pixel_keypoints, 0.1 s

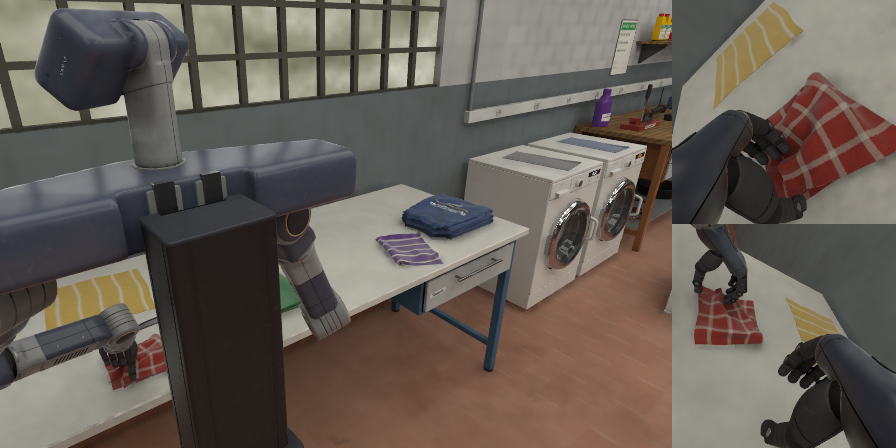R -313 192 1262, -18 91 38, -98 -14 -12, 51, tips 15 14 124, 21 80 125, 4 80 125, -12 81 122, -27 82 109. L -512 357 1136, -2 91 41, 56 34 -75, 49, tips 14 -15 124, 21 -78 125, 4 -79 125, -12 -80 121, -28 -81 110. Base. Camera 1611, 0 -92 -40

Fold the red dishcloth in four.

R390545500400605500371600500t500500500i500500500m500499500r500500500l500500500 L285645499297716503290694497t501495500i500503500m500501500r500506500l500506500 B500500500
